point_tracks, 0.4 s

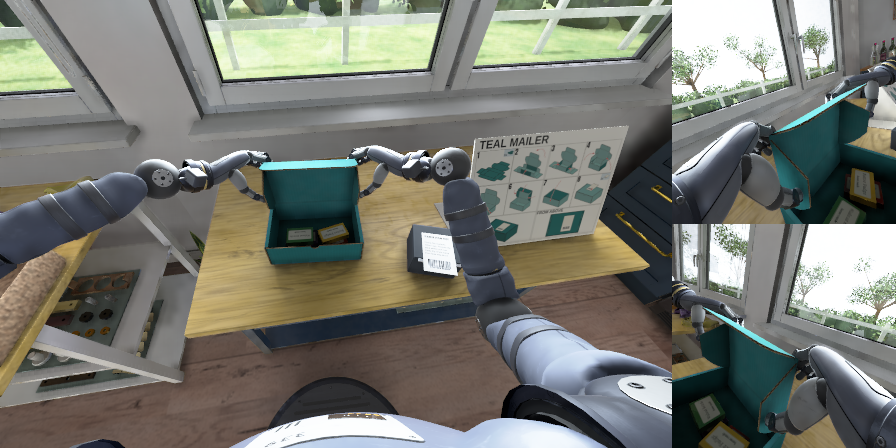R 47 -111 608, -60 45 66, -46 -87 17, 65, tips 14 7 124, 21 87 126, 4 87 125, -12 87 121, -27 89 109. L -168 -100 600, 59 39 71, -35 91 -21, 64, tips 15 -7 125, 21 -86 126, 4 -86 125, -12 -87 122, -27 -89 109. Base. Head -6 50. Camera 1332, 0 -64 -77
0: (389.5, 147.5, 0.529)
1: (361.9, 193.2, 0.601)
2: (345.9, 164.9, 0.616)
3: (0.014, 0.007, 0.124)
4: (0.021, 0.087, 0.126)
5: (0.004, 0.087, 0.125)
6: (-0.012, 0.087, 0.121)
7: (-0.027, 0.089, 0.109)
10: (223.0, 154.0, 0.515)
11: (260.3, 197.6, 0.591)
12: (274.1, 167.9, 0.609)
13: (0.015, -0.007, 0.125)
14: (0.021, -0.086, 0.126)
15: (0.004, -0.086, 0.125)
16: (-0.012, -0.087, 0.122)
17: (-0.027, -0.089, 0.109)
base: (0.000, 0.000, 0.000)
head: (-0.103, 0.880)

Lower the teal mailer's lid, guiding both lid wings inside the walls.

0: (393.8, 172.0, 0.514)
1: (362.3, 206.5, 0.607)
2: (347.0, 176.0, 0.598)
3: (0.015, 0.008, 0.125)
4: (0.020, 0.086, 0.126)
7: (-0.027, 0.090, 0.109)
10: (220.7, 179.8, 0.499)
11: (261.7, 211.4, 0.596)
12: (273.7, 179.2, 0.591)
13: (0.016, -0.007, 0.124)
14: (0.021, -0.087, 0.125)
16: (-0.012, -0.088, 0.122)
